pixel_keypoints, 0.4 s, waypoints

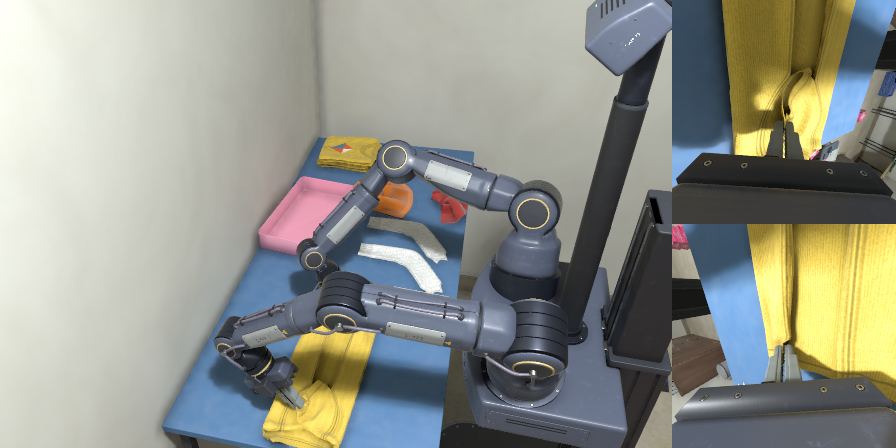R 65 240 1560, 57 74 37, -78 34 53, 3. L -89 404 1342, 57 74 37, 78 -34 -52, 3. Base. Camera 1159, -3 -80 -60

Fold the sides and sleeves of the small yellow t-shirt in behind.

R496587501523633503519636500 L426714500461763502455765499 B500500500
